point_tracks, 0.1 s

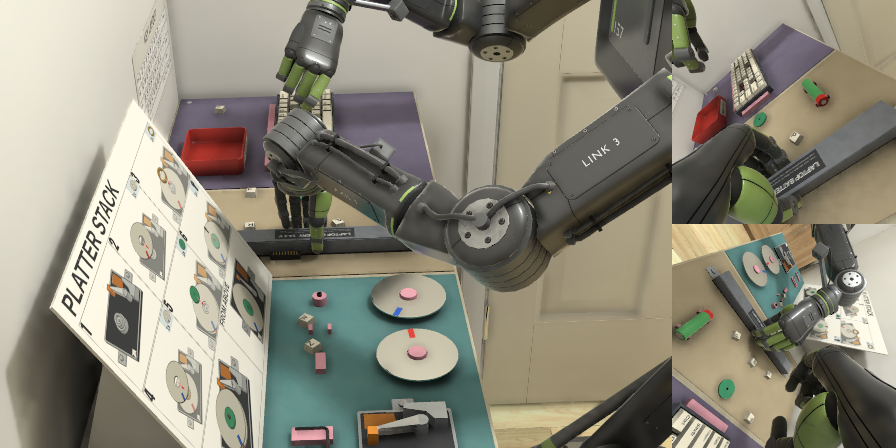R -53 -172 1428, -40 79 47, 1 52 -86, 17, tips 17 24 106, 17 69 107, 6 44 74, -10 41 66, -21 39 60. L -26 16 1334, 3 85 52, 2 52 -86, 26, tips 15 -27 124, 21 -68 125, 3 -68 125, -13 -68 122, -28 -65 110. Base. Camera 1523, -3 -86 -52
0: (331.8, 35.7, 1.372)
1: (299.6, 101.6, 1.444)
2: (299.1, 112.0, 1.412)
3: (0.017, 0.024, 0.106)
4: (0.017, 0.069, 0.107)
5: (0.006, 0.044, 0.074)
6: (-0.010, 0.041, 0.066)
7: (-0.021, 0.039, 0.060)
10: (312.3, 157.5, 1.271)
11: (316.2, 243.6, 1.314)
12: (316.3, 226.0, 1.353)
13: (0.015, -0.027, 0.124)
14: (0.021, -0.068, 0.125)
15: (0.003, -0.068, 0.125)
16: (-0.013, -0.068, 0.122)
17: (-0.028, -0.065, 0.110)
base: (0.000, 0.000, 0.000)

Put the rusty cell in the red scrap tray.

3: (0.017, 0.024, 0.107)
4: (0.017, 0.069, 0.108)
10: (311.5, 152.6, 1.268)
11: (315.5, 236.3, 1.316)
12: (315.4, 224.3, 1.343)
13: (0.019, -0.061, 0.110)
14: (0.020, -0.048, 0.118)
15: (0.004, -0.057, 0.121)
16: (-0.013, -0.063, 0.121)
17: (-0.028, -0.064, 0.109)
